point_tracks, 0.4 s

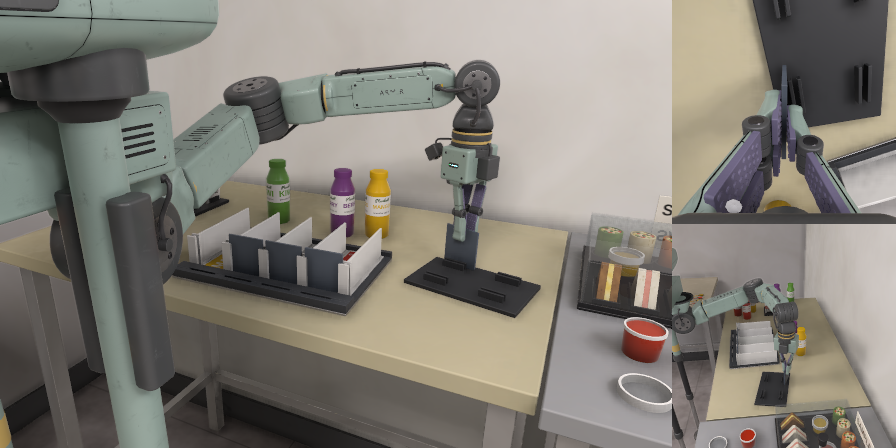R 218 10 900, -1 94 34, -75 22 -63, 3. Base. Camera 1241, 1 -94 -34
0: (468.2, 160.8, 0.859)
1: (465.4, 227.6, 0.907)
2: (457.4, 230.6, 0.893)
base: (0.000, 0.000, 0.000)

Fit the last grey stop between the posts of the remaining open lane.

0: (468.1, 154.7, 0.856)
1: (464.8, 222.2, 0.903)
2: (457.9, 224.8, 0.890)
